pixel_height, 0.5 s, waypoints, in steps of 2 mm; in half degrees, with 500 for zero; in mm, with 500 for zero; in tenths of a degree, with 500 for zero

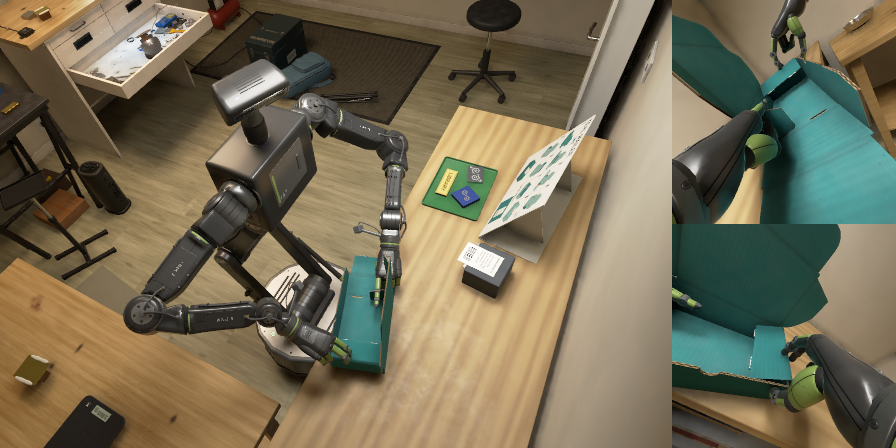R -137 1206 485, 27 96 -7, 85 -27 -46, 57, tips 16 22 124, 25 95 124, 4 94 125, -10 41 66, -21 39 59. L 9 1282 704, -7 92 -37, 12 38 92, 0, tips 20 -89 77, 25 -148 91, 6 -40 64, -10 -38 58, -22 -38 54. Base. Camera 2138, -8 79 60, 99 11 0

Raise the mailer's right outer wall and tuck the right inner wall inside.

R332351464500501501483t501503499i499496499m502497500l500501498 L382291423505500500500t500500500i505503504m500501500r500500500l500500500 B500500500
